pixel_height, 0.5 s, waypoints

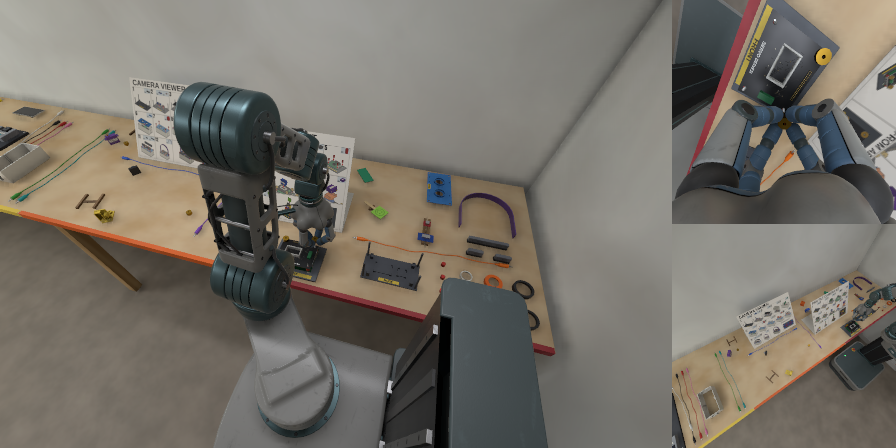R -62 668 500, 0 100 -1, 48 1 88, 13, tips 0 -15 157, 16 0 156, 0 17 157, -17 0 156. Base. Head -74 50. Camera 751, 0 77 64, 100 0 0

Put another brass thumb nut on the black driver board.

R314240073501501500487t500505498i494499497m500491496r506499497 B500500500
